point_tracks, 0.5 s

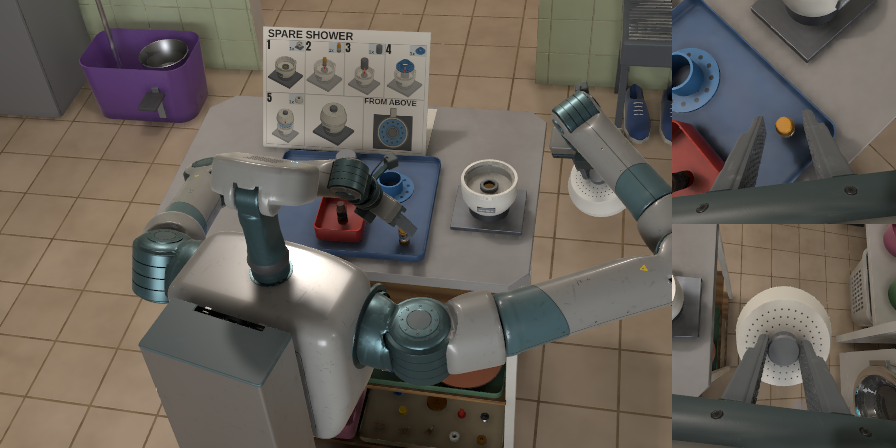R 522 -103 1887, 38 33 86, 90 7 -43, 37. L 146 0 2093, 47 35 81, 66 47 -58, 45. Base. Camera 1537, -11 -71 -70
0: (588.0, 146.9, 1.784)
1: (582.6, 170.6, 1.899)
2: (611.8, 172.0, 1.875)
10: (377.8, 203.1, 1.995)
11: (411.5, 230.0, 2.074)
12: (390.9, 216.2, 2.111)
base: (0.000, 0.000, 0.000)

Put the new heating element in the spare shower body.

0: (588.0, 146.9, 1.784)
1: (585.2, 170.6, 1.897)
2: (609.3, 171.8, 1.877)
10: (377.9, 203.7, 1.996)
11: (405.2, 226.1, 2.087)
12: (397.4, 220.9, 2.101)
